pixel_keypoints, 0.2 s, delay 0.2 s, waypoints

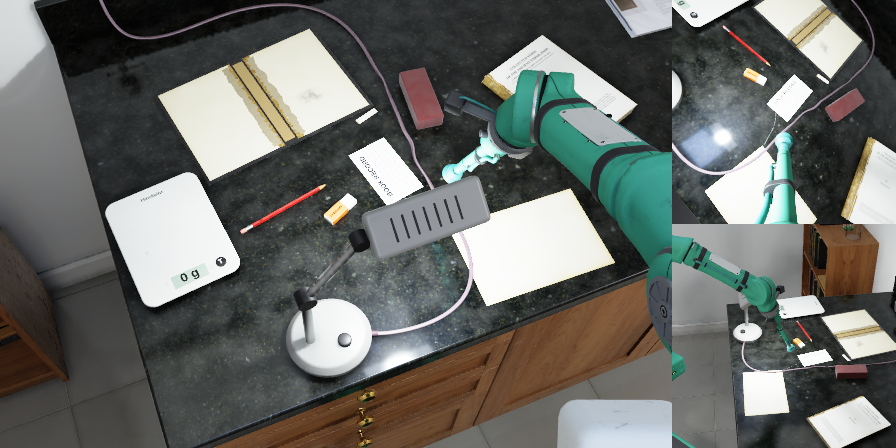R 186 -80 1261, -23 21 95, 15 -96 25, 40. Camera 1157, -2 -51 -86

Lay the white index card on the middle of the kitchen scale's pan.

R610370563580435553577385553
